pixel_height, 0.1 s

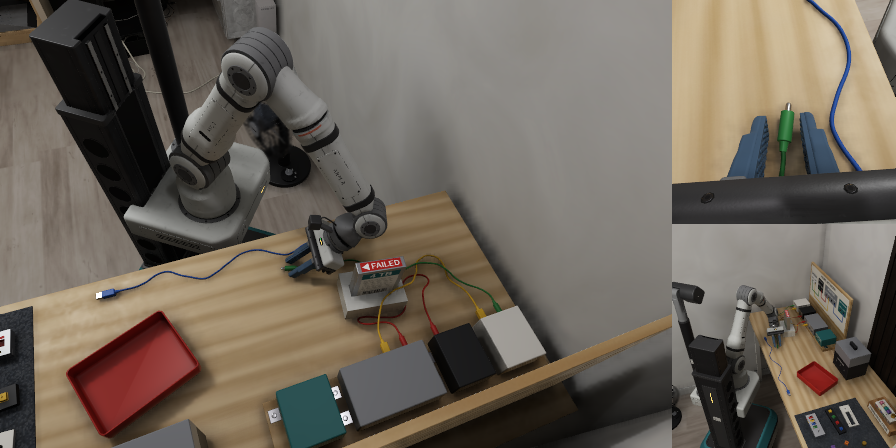R -16 925 481, -70 69 -19, -26 0 97, 26. Base. Camera 940, 7 84 54, 100 -9 0

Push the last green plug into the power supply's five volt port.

R291267012
